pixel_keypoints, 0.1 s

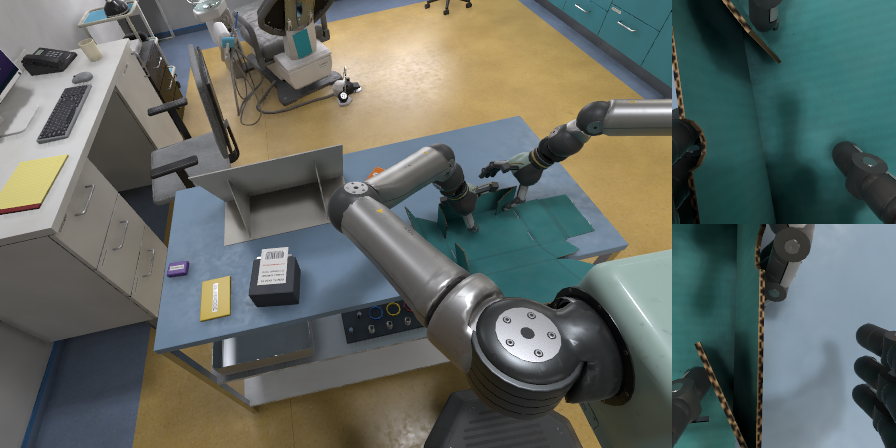R 476 -101 1068, -33 43 84, -30 -89 34, 96, tips 0 -59 144, 23 55 147, 0 55 147, -23 55 147. L 401 -26 1058, 56 39 73, -5 89 -45, 65, tips 0 42 144, 23 -42 147, 0 -40 147, -23 -40 147. Base. Camera 893, -13 -61 -78

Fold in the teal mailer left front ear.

R687411508664468509648423506t500501500i500500500m500500500r500500500 L623467512636513512633471513t500506502i500505499m500500500r500500500 B500500500
